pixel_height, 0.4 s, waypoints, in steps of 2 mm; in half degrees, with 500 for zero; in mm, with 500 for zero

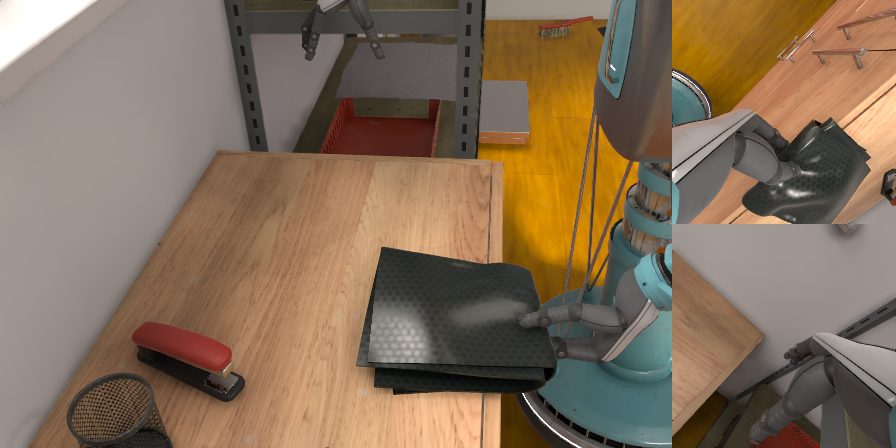R -22 449 1074, 0 100 0, -98 0 20, 96, tips 15 -12 123, 21 106 124, 4 106 125. L 183 595 564, -97 10 20, -10 -99 2, 8, tips 16 -32 125, 22 -55 126, 4 -55 126. Camera 1411, -5 60 80, 100 8 0

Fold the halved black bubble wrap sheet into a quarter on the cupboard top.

R343051481 L531329408500500500588t500543497i499449498m500450500
